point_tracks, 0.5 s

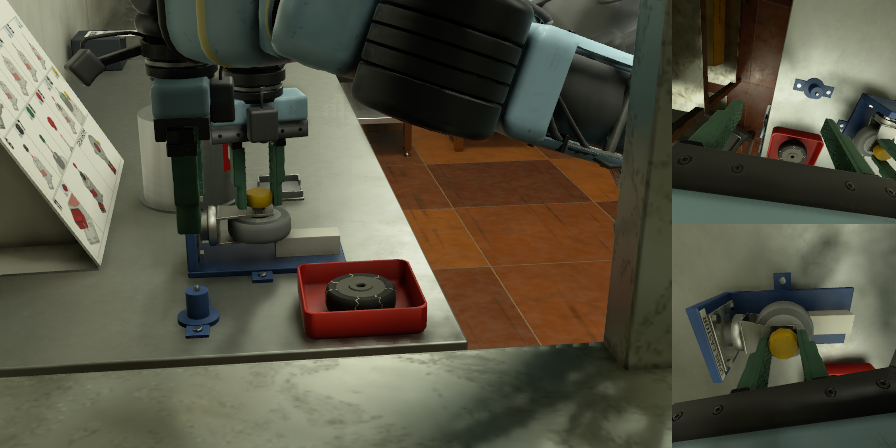R -91 -33 1106, 0 93 36, 96 -11 27, 31. L -135 -22 879, 1 93 36, -11 -35 93, 92. Camera 451, -1 -93 -36
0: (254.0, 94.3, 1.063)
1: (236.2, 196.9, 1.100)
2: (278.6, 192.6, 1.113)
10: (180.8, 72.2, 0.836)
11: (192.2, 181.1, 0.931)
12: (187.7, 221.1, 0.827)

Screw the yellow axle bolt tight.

0: (254.4, 94.2, 1.064)
1: (252.5, 192.5, 1.114)
2: (263.5, 196.8, 1.100)
10: (181.2, 71.7, 0.836)
11: (192.5, 180.6, 0.931)
12: (188.1, 220.6, 0.826)
